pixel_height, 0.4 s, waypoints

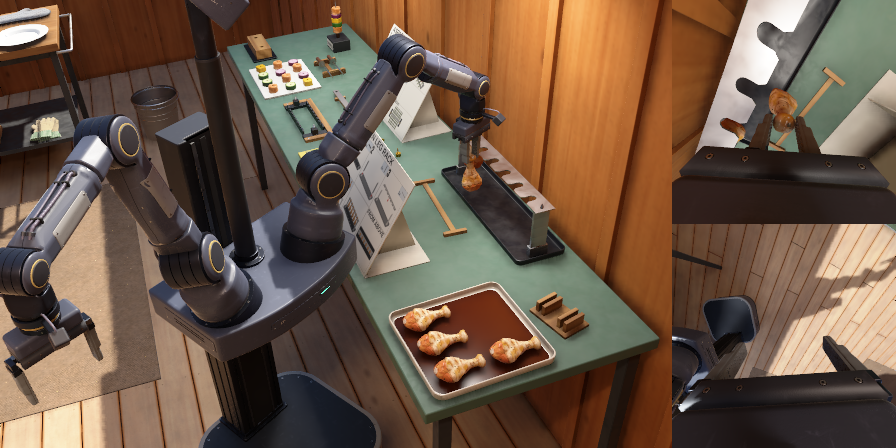R -518 850 782, 0 100 0, -68 0 -73, 110. L 303 1066 1731, 0 100 -1, -74 0 -67, 32. Base. Camera 1247, -5 59 80, 100 8 0

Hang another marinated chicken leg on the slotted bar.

R064373398 L467146178501516500498
